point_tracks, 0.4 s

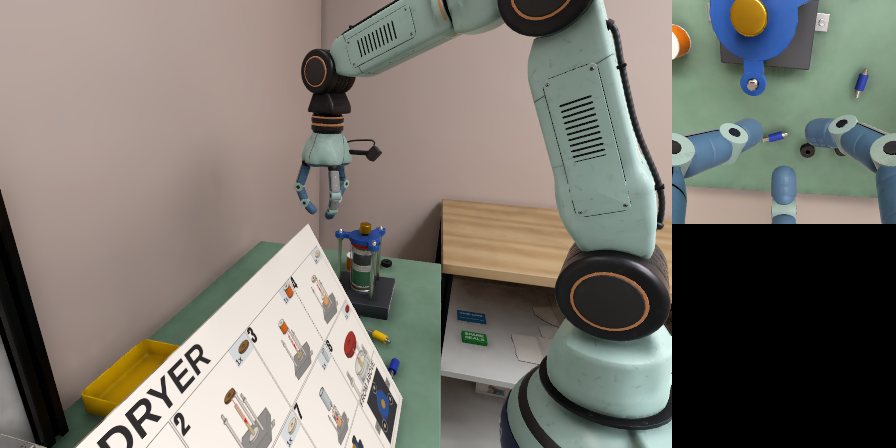R -22 -31 767, -4 94 35, -64 25 -73, 33, tips 0 -25 147, 21 12 146, -21 12 146. Base. Camera 448, 3 -94 -35
0: (325.8, 146.4, 0.725)
1: (332.7, 204.4, 0.786)
2: (315.1, 210.2, 0.747)
3: (0.000, -0.025, 0.147)
4: (0.021, 0.012, 0.146)
5: (-0.021, 0.012, 0.146)
base: (0.000, 0.000, 0.000)

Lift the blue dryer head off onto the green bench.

0: (366.0, 149.9, 0.736)
1: (371.1, 206.9, 0.796)
2: (353.8, 212.6, 0.759)
4: (0.022, 0.013, 0.146)
